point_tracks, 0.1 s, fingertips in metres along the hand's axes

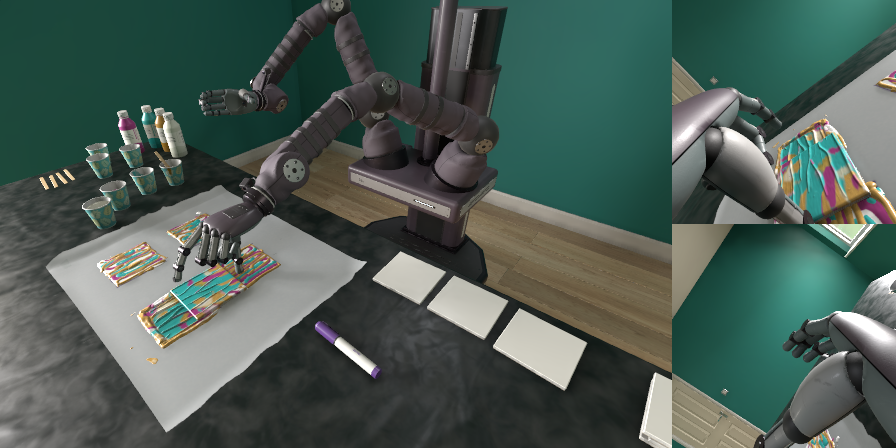R -302 -349 989, 7 43 -90, -100 -3 -9, 114, tips 15 -24 137, 21 109 141, 4 109 141, -13 110 136, -28 111 118. L -243 93 686, -30 93 21, 61 2 79, 81, tips 15 24 137, 15 -110 140, 7 -35 80, -9 -32 70, -22 -32 62. Camera 502, -3 -82 -57
0: (235.7, 94.8, 1.097)
1: (252.0, 100.3, 0.995)
2: (203.2, 97.5, 0.983)
3 thumb: (0.015, -0.024, 0.137)
4 index: (0.021, 0.109, 0.141)
5 middle: (0.004, 0.109, 0.141)
6 ring: (-0.013, 0.110, 0.136)
7 little: (-0.028, 0.111, 0.118)
10: (224.9, 213.1, 0.661)
11: (232.4, 268.5, 0.726)
12: (186.0, 273.3, 0.645)
13 thumb: (0.015, 0.024, 0.137)
14 index: (0.015, -0.110, 0.140)
15 middle: (0.007, -0.035, 0.080)
16 ring: (-0.009, -0.032, 0.070)
17 little: (-0.022, -0.032, 0.062)

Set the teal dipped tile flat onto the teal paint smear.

0: (235.6, 94.8, 1.097)
1: (252.0, 100.3, 0.995)
2: (203.2, 97.5, 0.983)
10: (223.2, 212.6, 0.659)
11: (231.1, 268.2, 0.725)
12: (184.1, 273.0, 0.643)
13 thumb: (0.015, 0.025, 0.137)
14 index: (0.015, -0.109, 0.140)
15 middle: (0.007, -0.035, 0.079)
